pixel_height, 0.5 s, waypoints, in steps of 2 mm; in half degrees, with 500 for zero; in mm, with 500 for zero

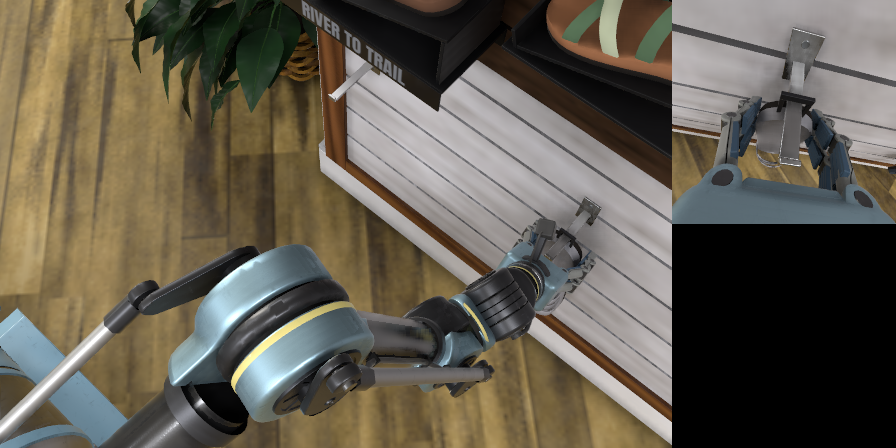R 321 1187 526, 53 61 58, 74 0 -68, 71. Camera 1699, -2 90 44, 100 2 0

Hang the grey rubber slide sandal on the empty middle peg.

R560249254500500500499
